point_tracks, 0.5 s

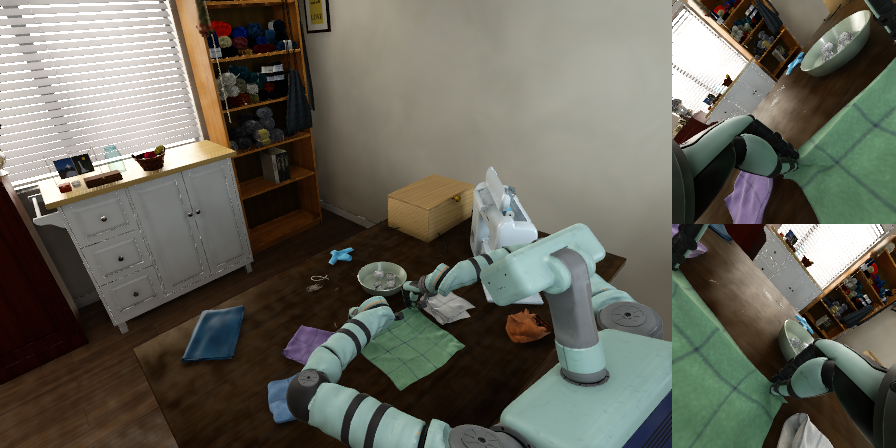R 232 257 1186, 0 82 58, -58 -47 66, 0, tips 12 33 106, 17 42 105, 3 42 105. L 65 316 1101, 1 81 58, 49 50 -71, 0, tips 12 -33 105, 20 -40 105, 3 -41 106. Base. Camera 845, -8 -88 -47
0: (412.0, 275.8, 1.117)
1: (409.7, 305.2, 1.179)
2: (405.3, 301.4, 1.193)
3: (0.012, 0.033, 0.106)
4: (0.017, 0.042, 0.105)
5: (0.003, 0.042, 0.105)
10: (358.2, 301.5, 1.031)
11: (358.8, 331.7, 1.094)
12: (355.2, 327.0, 1.108)
13: (0.012, -0.033, 0.105)
14: (0.020, -0.040, 0.105)
15: (0.003, -0.041, 0.106)
base: (0.000, 0.000, 0.000)

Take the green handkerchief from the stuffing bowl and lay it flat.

0: (408.0, 278.4, 1.141)
1: (405.5, 306.7, 1.205)
2: (401.2, 302.8, 1.218)
3: (0.014, 0.049, 0.100)
4: (0.017, 0.033, 0.102)
5: (0.004, 0.038, 0.104)
10: (354.9, 303.9, 1.055)
11: (355.3, 332.7, 1.120)
12: (351.8, 328.0, 1.134)
13: (0.014, -0.047, 0.100)
14: (0.017, -0.032, 0.102)
15: (0.004, -0.036, 0.104)
